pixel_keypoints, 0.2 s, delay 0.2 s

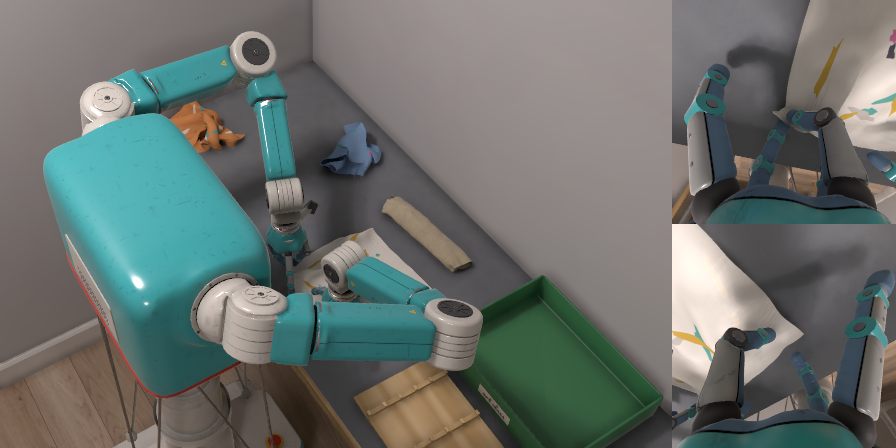R 9 212 1737, -4 64 77, -83 41 -38, 28, tips 0 -21 123, 94 0 111, 0 20 123, -96 0 108. L -105 84 1846, -1 66 75, 99 -9 9, 0, tips 0 13 121, 75 0 122, 0 1 123, -85 0 118. Base. Camera 1484, 2 -65 -76

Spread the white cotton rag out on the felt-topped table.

R510600503518642504497659503t500500500i502500498m500501500r500500501 Lt500488493i500500500m500523483r499500500 B500500500
